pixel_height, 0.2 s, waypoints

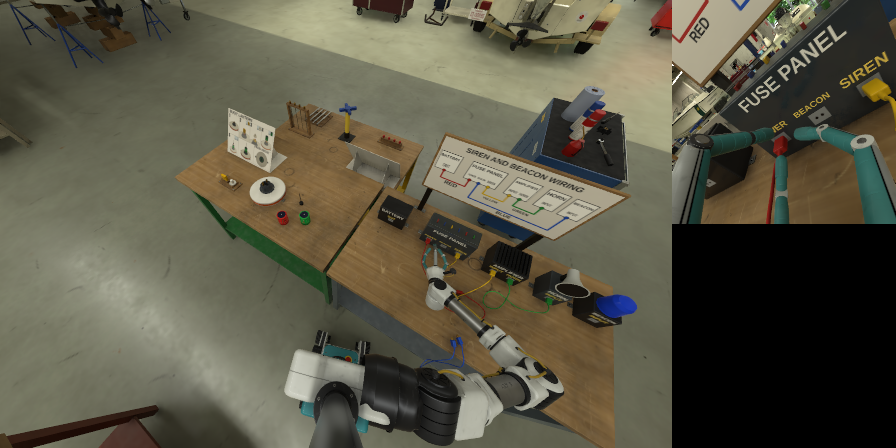R 501 1042 511, 29 25 92, 22 92 -32, 31, tips 0 -20 200, 18 10 199, -22 9 200. Base. Camera 1123, 0 84 54, 100 1 0

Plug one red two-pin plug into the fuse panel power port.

R437246117500500500499t500500500i500500500m501500500
